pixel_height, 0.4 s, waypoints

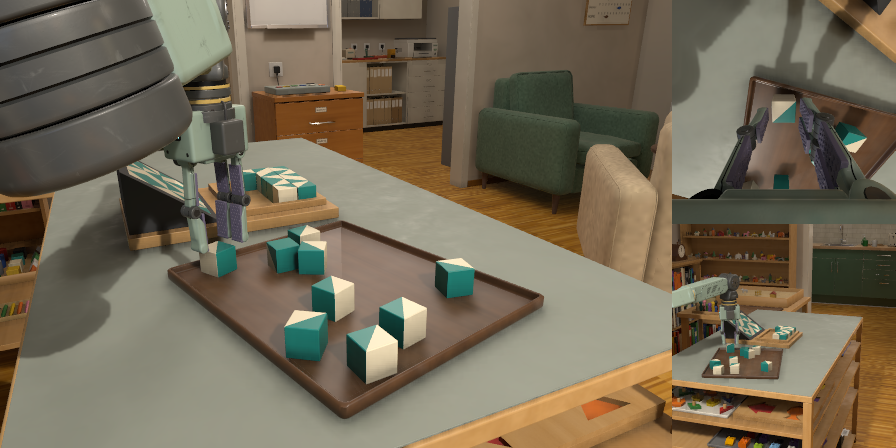R -150 214 601, 0 100 0, 59 0 81, 40. Base. Camera 272, -1 33 94, 100 2 0

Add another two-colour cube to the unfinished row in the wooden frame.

R216236050500500500500 B500500500
